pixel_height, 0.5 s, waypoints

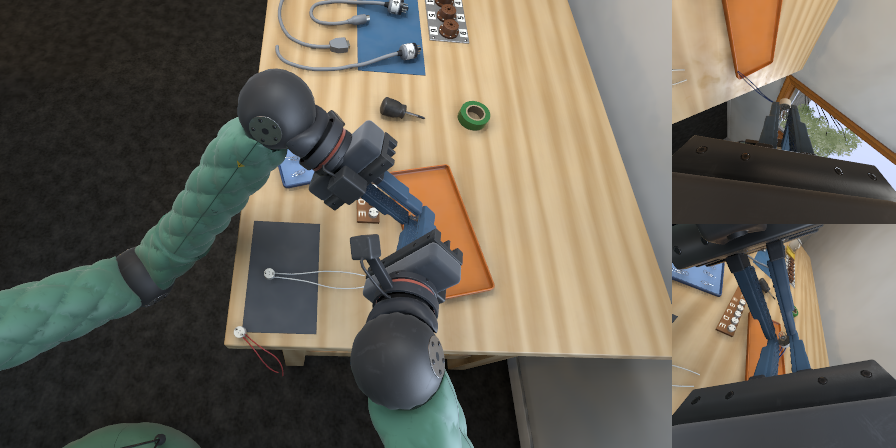R 153 474 230, 29 36 89, 56 -82 15, 16. L 134 464 242, 81 47 -33, 54 -83 13, 14. Camera 643, 8 90 42, 100 -9 0

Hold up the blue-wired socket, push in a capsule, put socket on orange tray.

R421219168499500503485 L381191193505502500500
